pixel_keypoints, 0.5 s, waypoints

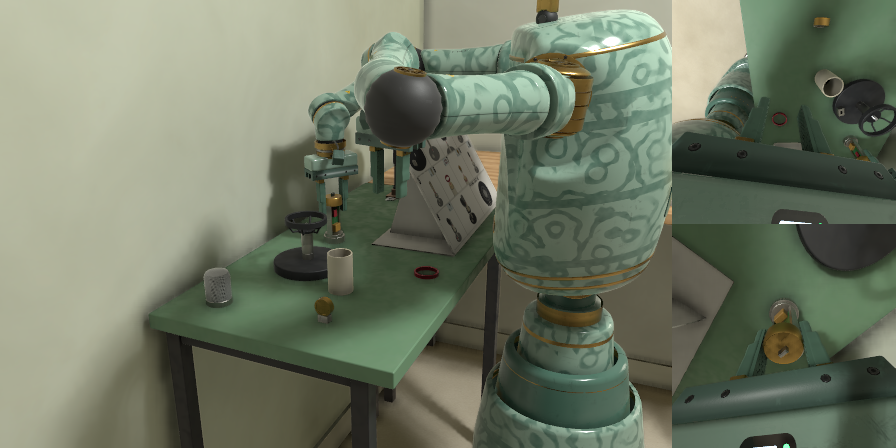R -7 -39 1469, 4 94 32, -91 17 -39, 40. L 91 -61 1104, 2 94 33, -76 -20 62, 37. Base. Camera 528, -3 -94 -33

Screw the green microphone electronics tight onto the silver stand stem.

R490330470501409474483415469 L553340500 B500500500
